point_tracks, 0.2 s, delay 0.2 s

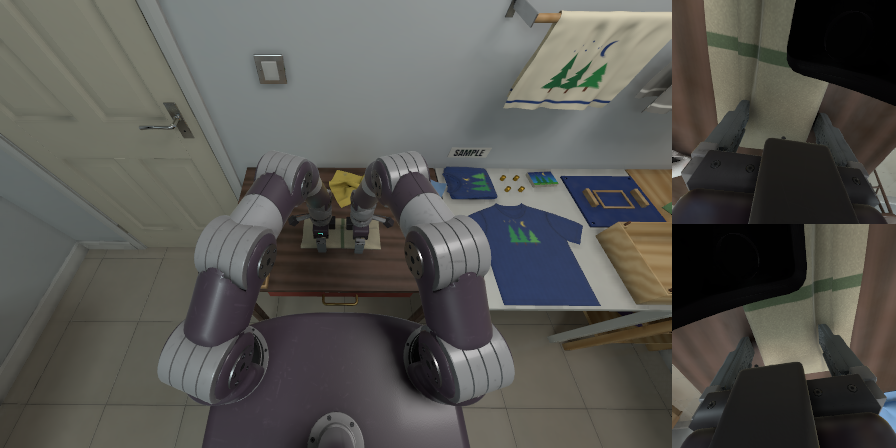R 79 50 940, 0 54 84, 3 -84 54, 89. L -47 47 945, 1 53 85, -2 85 -53, 89. Base. Head 0 57. Camera 1618, 0 -54 -84
0: (360.0, 218.5, 0.839)
1: (357.7, 251.0, 0.911)
2: (357.1, 224.3, 0.969)
10: (320.0, 217.7, 0.843)
11: (321.1, 249.9, 0.916)
12: (322.4, 223.1, 0.974)
base: (0.000, 0.000, 0.000)
head: (0.002, 1.001)

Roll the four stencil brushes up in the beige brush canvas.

0: (360.0, 218.6, 0.839)
1: (357.7, 250.0, 0.914)
2: (357.1, 225.4, 0.967)
10: (320.0, 217.7, 0.843)
11: (321.2, 248.6, 0.918)
12: (322.4, 224.3, 0.971)
